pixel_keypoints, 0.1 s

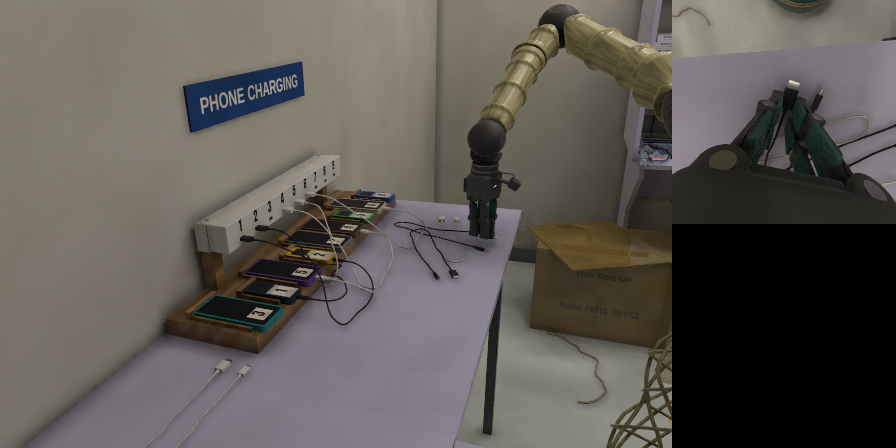R 369 13 1342, 5 93 36, -69 29 -66, 15. Base. Camera 1356, -5 -93 -36

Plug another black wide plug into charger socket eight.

R638411493639479488633482497 B500500500
